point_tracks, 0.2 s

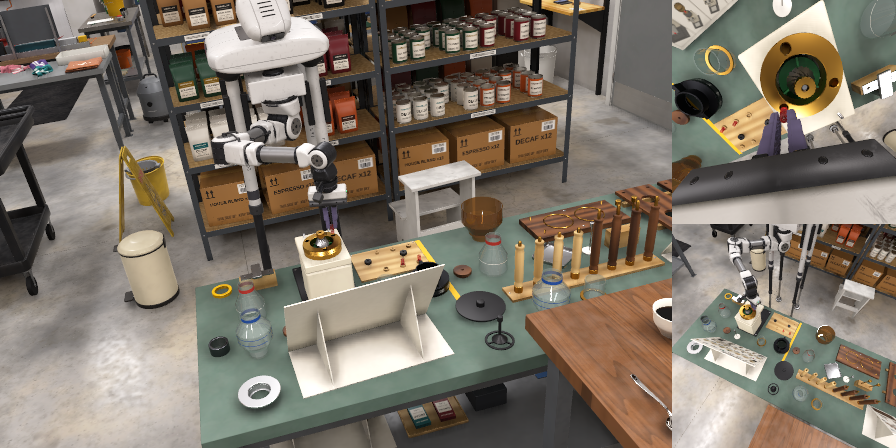R -13 -1 1810, 11 86 49, -99 8 9, 10. Base. Camera 1117, -12 -87 -48
0: (325.8, 187.2, 1.751)
1: (335.6, 222.2, 1.809)
2: (325.6, 223.0, 1.811)
base: (0.000, 0.000, 0.000)

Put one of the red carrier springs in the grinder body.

0: (326.0, 188.7, 1.754)
1: (334.2, 223.8, 1.811)
2: (327.5, 224.3, 1.813)
